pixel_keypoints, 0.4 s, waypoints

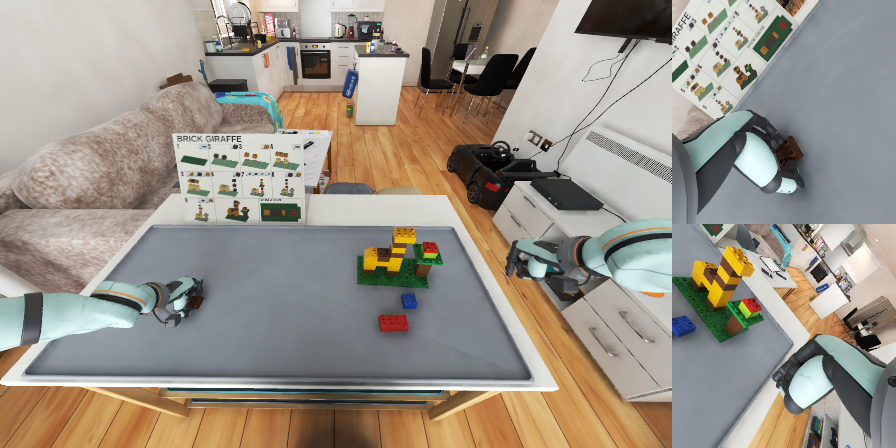R 361 101 466, 0 73 69, -10 -68 72, 0, tips 17 37 68, 14 40 104, 5 37 62. L -361 202 582, 0 73 69, -7 68 -73, 16, tips 14 -18 91, 14 -58 92, 5 -37 57. Base. Head 0 31. Camera 551, 0 -73 -68

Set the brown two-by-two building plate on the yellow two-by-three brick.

R711511502t500500500i500501501m500500501 L338558455359609469363597452t500498499i500504499m500500498 B500500500
